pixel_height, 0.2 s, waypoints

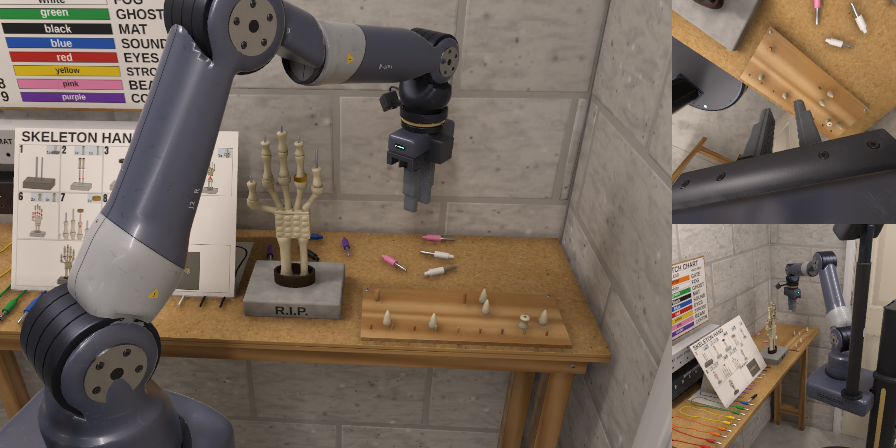R 124 449 853, -1 100 0, 65 1 76, 26. Base. Camera 674, 0 50 87, 100 1 0

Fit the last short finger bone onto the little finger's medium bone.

R444218194500514499500 B500499500
